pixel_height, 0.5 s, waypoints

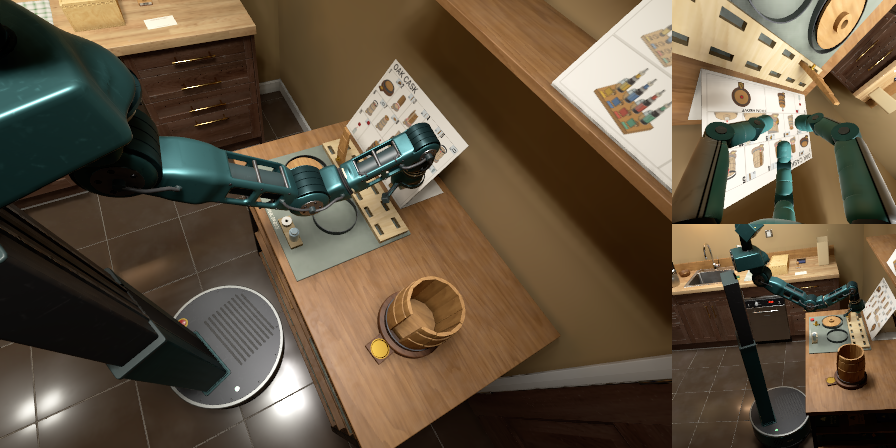R 242 696 596, -12 72 68, -43 -65 62, 31, tips 0 -24 153, 20 12 153, -21 12 152. Base. Camera 925, 10 86 49, 99 -12 0

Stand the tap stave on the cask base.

R372144234477432470499t500500500i500500500m500500500 B500500500
